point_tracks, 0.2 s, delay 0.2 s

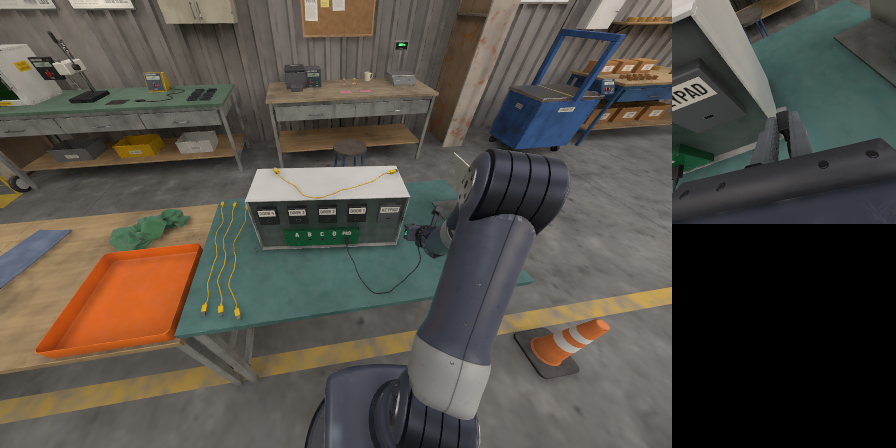R 290 13 832, 5 -18 98, 100 4 -4, 15. Base. Head 0 45. Camera 760, 0 -71 -70
0: (424.1, 233.8, 0.714)
1: (408.3, 226.4, 0.833)
2: (417.8, 226.8, 0.831)
base: (0.000, 0.000, 0.000)
head: (-0.001, 0.781)

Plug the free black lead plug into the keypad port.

0: (408.9, 236.8, 0.676)
1: (394.4, 228.8, 0.794)
2: (400.0, 228.6, 0.795)
head: (0.001, 0.780)
